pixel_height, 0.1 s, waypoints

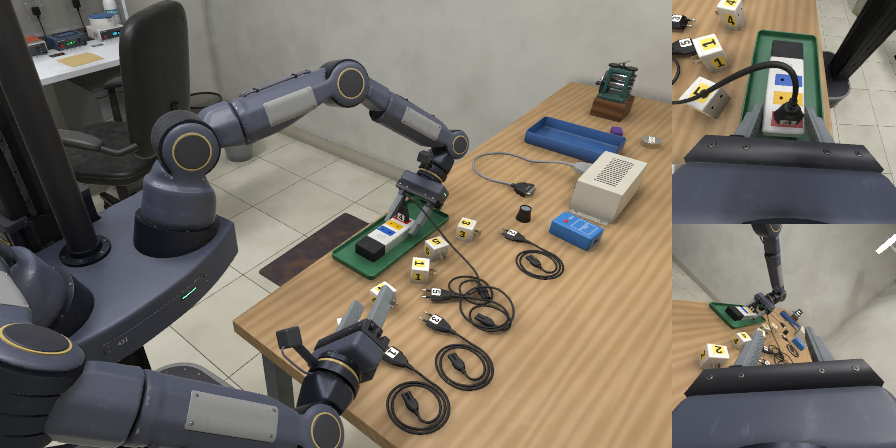R 47 534 538, 39 -7 92, 60 -74 -31, 60. L 146 677 936, -53 64 -55, -73 0 69, 59. Camera 701, -1 58 81, 100 1 0

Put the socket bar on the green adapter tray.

R370301167501500500500 L400224024499500500511
